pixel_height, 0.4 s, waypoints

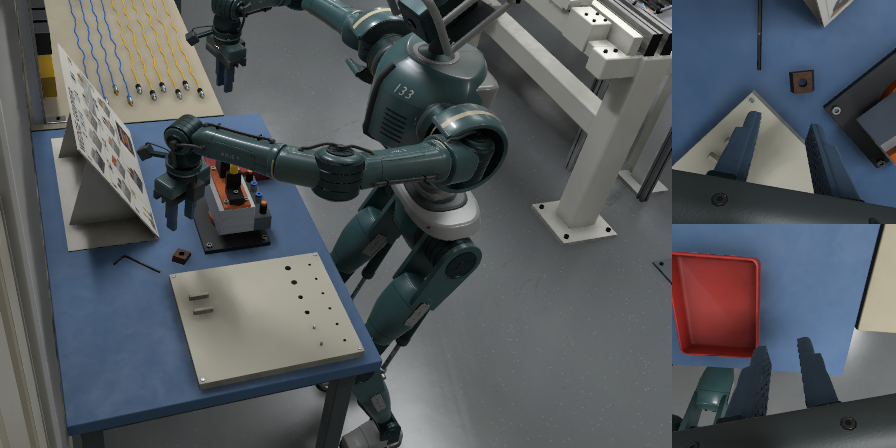R -143 991 1643, 0 100 0, -61 0 79, 25. L -178 1032 1175, -4 100 2, 57 1 82, 40. Base. Camera 1155, 9 65 76, 99 -13 0

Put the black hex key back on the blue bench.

R223083164 L183216123498503496500 B500500500
